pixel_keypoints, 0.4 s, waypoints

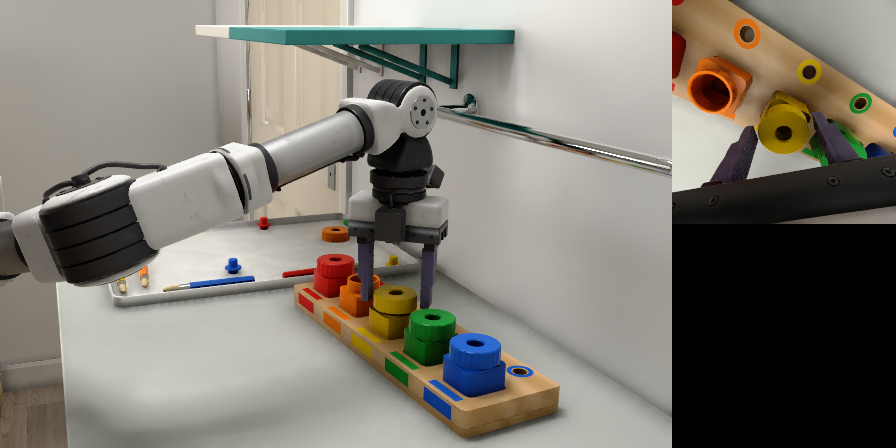R 73 85 931, -1 97 26, 94 9 -33, 63. Base. Camera 402, 1 -97 -26

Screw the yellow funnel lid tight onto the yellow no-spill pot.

R561458500531598493587605506 B500500500
